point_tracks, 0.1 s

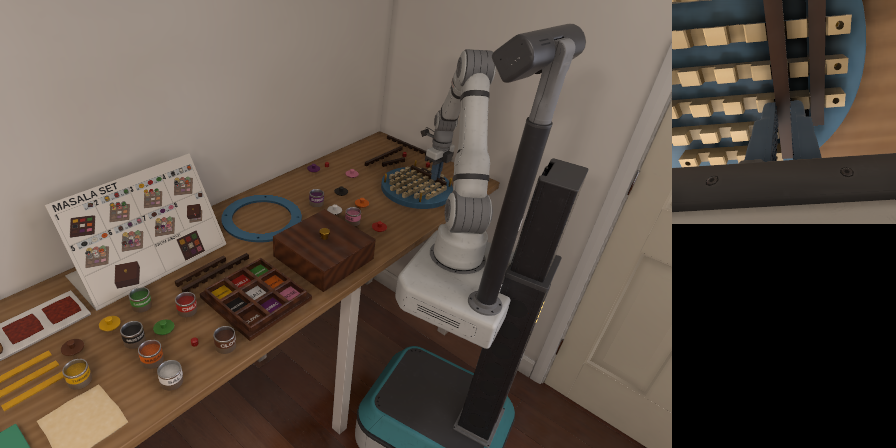R 378 -182 1913, -4 81 58, 74 -37 57, 11. Base. Camera 1859, 5 -81 -58
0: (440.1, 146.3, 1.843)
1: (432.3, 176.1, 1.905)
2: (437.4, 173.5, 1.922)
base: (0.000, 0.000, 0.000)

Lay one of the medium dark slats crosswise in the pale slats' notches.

0: (439.7, 146.8, 1.845)
1: (432.8, 176.1, 1.909)
2: (436.1, 174.4, 1.921)
